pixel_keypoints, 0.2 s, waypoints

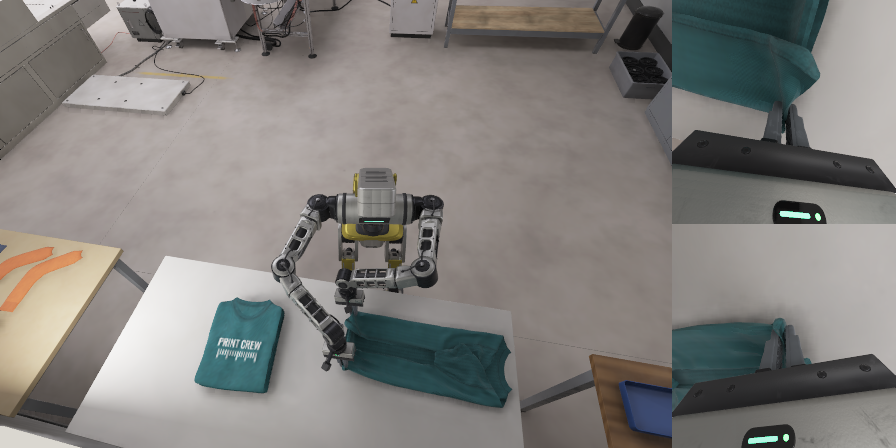R 29 523 1277, 19 75 64, -95 -2 30, 7. L 72 360 1394, 19 75 63, -95 -2 31, 8. Base. Camera 1391, -6 -59 -81

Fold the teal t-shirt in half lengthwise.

R501679496512708491502705495 L512600497515628494519628496 B500500500
